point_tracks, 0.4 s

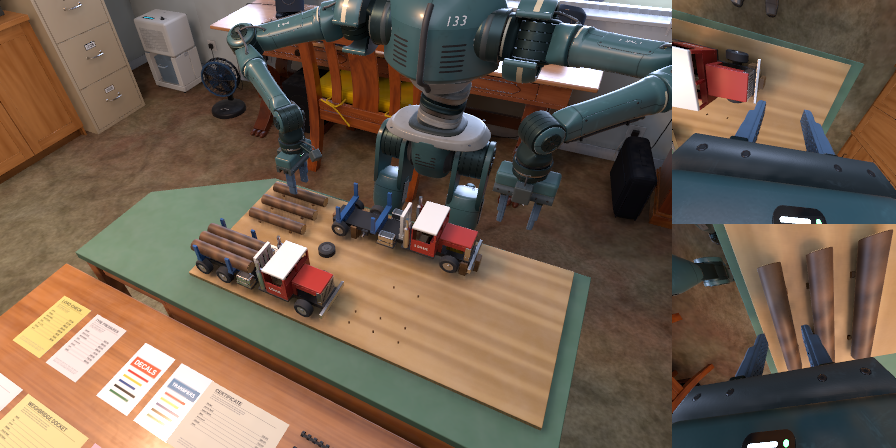R -105 -114 1252, 7 72 69, -48 63 -61, 48. L 375 -11 925, 6 72 69, 88 29 -38, 50. Base. Camera 845, -6 -72 -69
0: (292.2, 147.3, 1.168)
1: (304.0, 176.0, 1.272)
2: (291.4, 189.8, 1.231)
10: (528.5, 171.9, 0.842)
11: (532.2, 222.6, 0.912)
12: (497.7, 213.0, 0.939)
base: (0.000, 0.000, 0.000)

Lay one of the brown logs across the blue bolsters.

0: (292.2, 149.7, 1.173)
1: (304.0, 178.1, 1.277)
2: (291.4, 191.9, 1.236)
10: (528.8, 172.2, 0.843)
11: (532.6, 222.9, 0.913)
12: (498.1, 213.2, 0.940)
